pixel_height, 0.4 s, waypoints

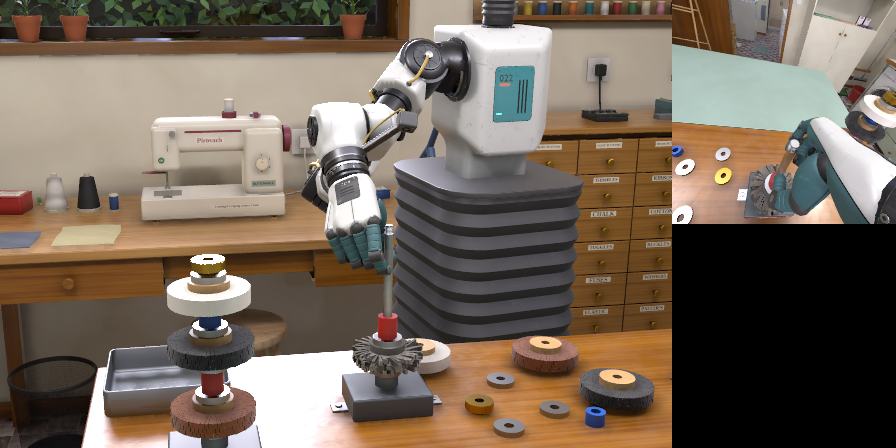R 73 356 1112, 40 91 -7, -17 0 -98, 20, tips 17 22 107, 17 71 108, 6 44 74, -10 40 66, -21 39 60. Base. Camera 551, 0 25 97, 100 0 0

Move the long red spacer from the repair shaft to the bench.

R389326117500500500499t500500500i500500500m500500500l500500500 B500500500
